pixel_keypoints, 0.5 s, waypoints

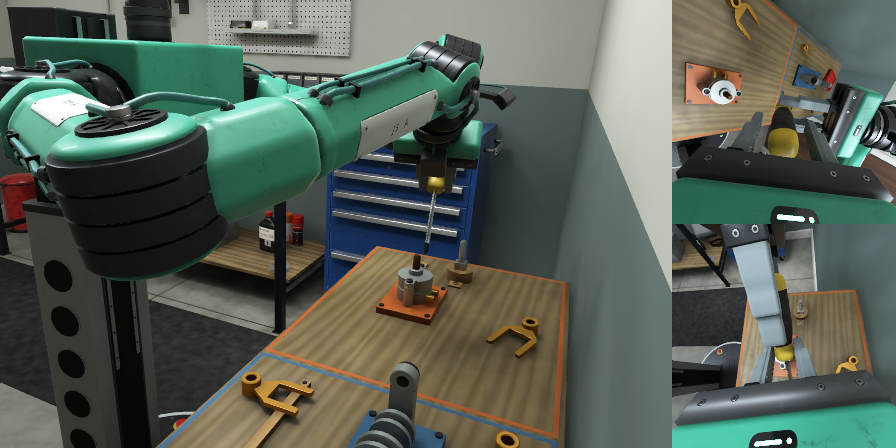R 150 -62 758, 16 49 86, 96 12 -24, 26. L 158 -99 778, -23 88 -42, -18 -46 -87, 58. Base. Camera 398, 4 -95 -32

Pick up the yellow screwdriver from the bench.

R600359500592436496605437504 L610318497600385496600429497 B500500500
